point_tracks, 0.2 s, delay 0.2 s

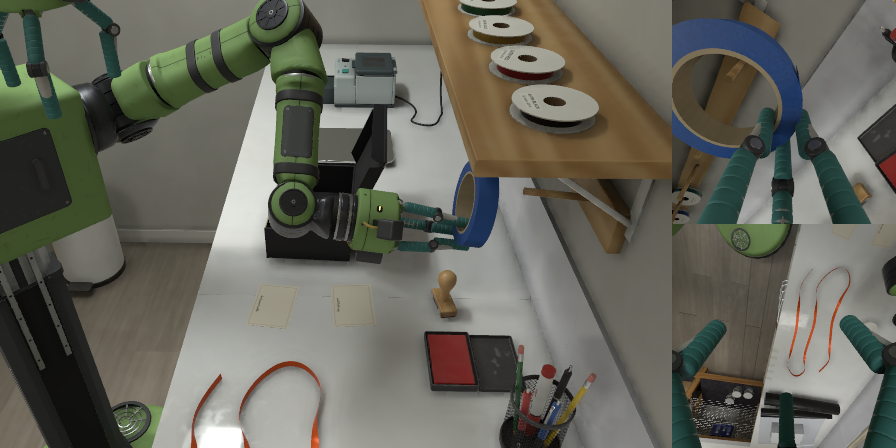R -279 -134 605, 0 80 60, 72 -41 56, 102. L 168 12 804, 99 13 7, -10 92 -38, 21. Camera 742, 0 -80 -60
0: (24.9, -33.1, 0.534)
1: (-0.2, 109.9, 0.571)
2: (116.8, 75.0, 0.639)
10: (371.9, 220.0, 0.795)
11: (458.8, 246.0, 0.796)
12: (459.4, 218.0, 0.812)

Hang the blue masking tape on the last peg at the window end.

0: (24.4, -33.2, 0.534)
1: (-0.7, 109.8, 0.571)
2: (116.4, 74.9, 0.639)
10: (377.7, 223.3, 0.796)
11: (465.7, 237.8, 0.799)
12: (465.2, 224.1, 0.807)
